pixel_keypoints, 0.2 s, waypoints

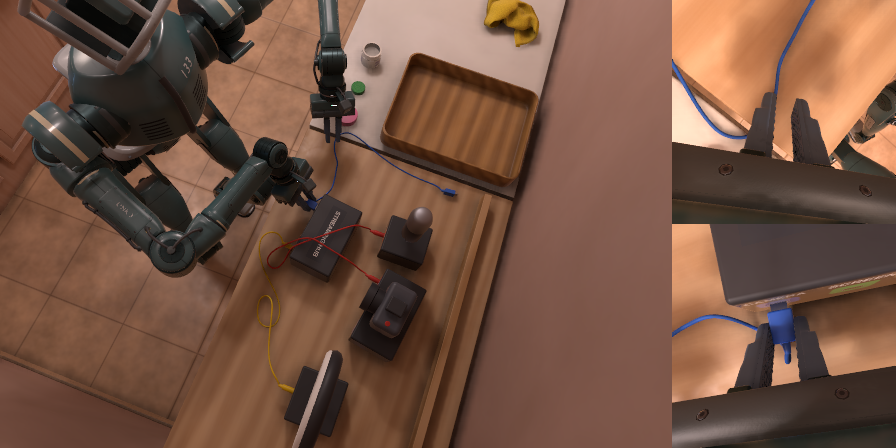R -71 -55 1206, 36 50 79, -44 84 -33, 20. L -9 -234 1260, 1 75 67, -99 11 -11, 16. Base. Camera 1171, 5 -33 -94

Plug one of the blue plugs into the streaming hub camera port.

R452428500474462497471472503 L500307469492371470505369473 B500500500
